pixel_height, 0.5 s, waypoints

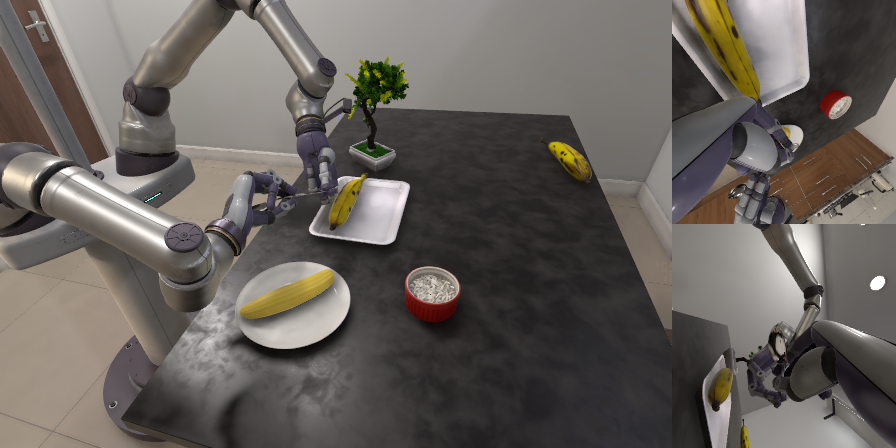R -115 382 609, 73 34 59, -31 -61 73, 2, tips 17 41 136, 23 60 138, 5 59 138, -11 28 71. L -42 382 634, 6 -7 -100, -12 -99 6, 0, tips 16 -46 136, 23 -58 138, 5 -58 137, -11 -28 71. Camera 523, -4 59 80, 100 6 0

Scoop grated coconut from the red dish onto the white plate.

R287197140500500500538t500482500i501519500m500521500r500503517 L326187141500500500500t504470484i498518492m500513491r500500500
